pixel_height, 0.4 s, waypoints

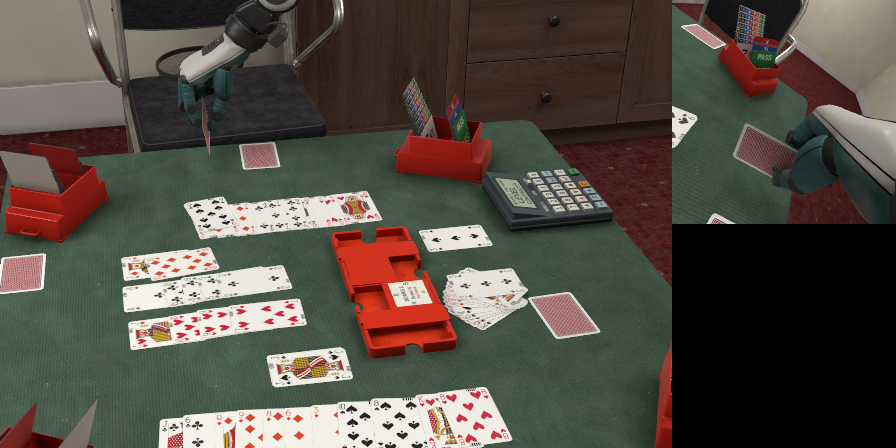R -199 671 1467, -3 100 0, -99 -3 -14, 0, tips 15 41 124, 24 53 125, 6 52 126, -10 43 57. Camera 735, 0 50 87, 100 0 0

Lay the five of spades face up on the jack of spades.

R222136086502531509500t500508497i499497499m500496498r500500500
